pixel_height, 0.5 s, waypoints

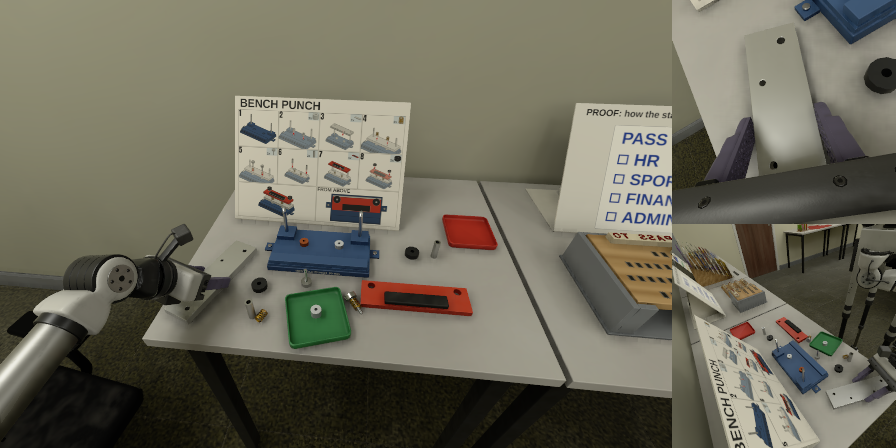R -256 496 422, 29 72 63, 90 0 -43, 58. Base. Head 5 40. Camera 514, 0 64 77, 100 0 0

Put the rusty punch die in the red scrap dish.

R209273028498500501516 B500500500 E500500
